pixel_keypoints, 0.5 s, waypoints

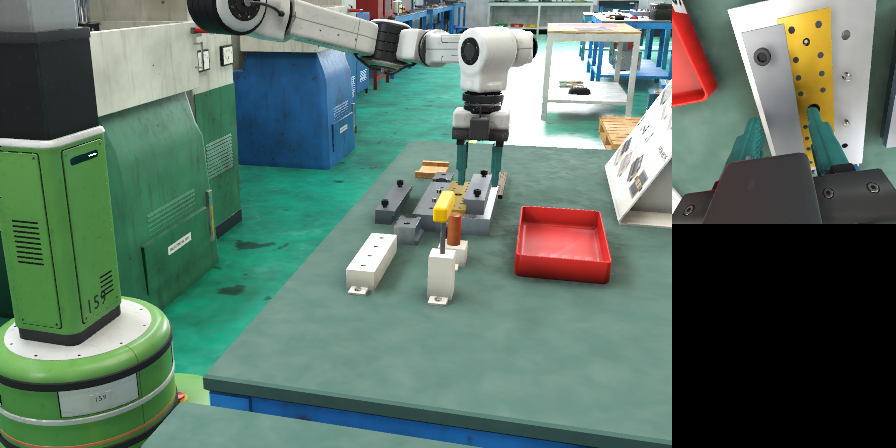R 254 -82 1296, 1 95 31, -96 -8 26, 48. Base. Camera 398, -1 -95 -31

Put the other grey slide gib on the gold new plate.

R597295505614396505576393505 B500500500
